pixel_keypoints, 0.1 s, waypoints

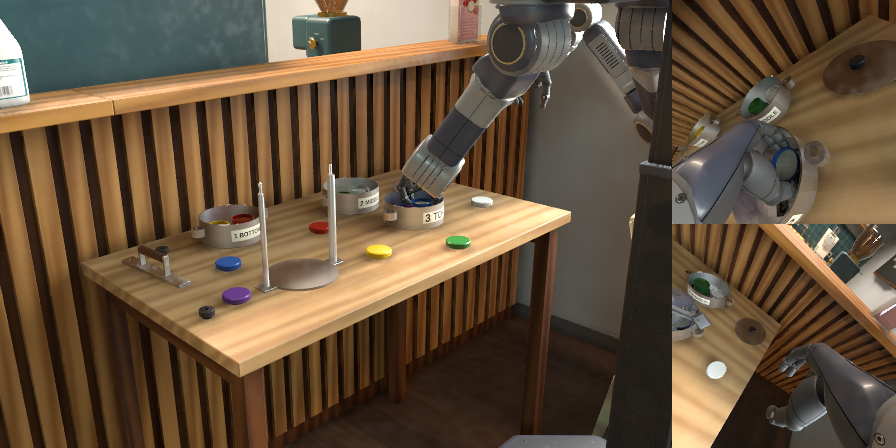R 482 -305 1750, 3 94 34, -68 -23 69, 53, tips 15 13 124, 24 81 125, 6 81 125, -10 40 66, -22 39 59. L 210 -54 1717, 2 94 34, 86 16 -48, 45, tips 15 -17 124, 23 -76 125, 6 -77 125, -10 -43 56, -22 -42 51. Base. Camera 579, -2 -94 -34

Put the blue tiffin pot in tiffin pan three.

R695242500704318501680313499t500500500i500500500m500500500r500500500l500500500 L587394500599469499571463501t500502500i500497500m500497500r500500501l500500500 B500500500
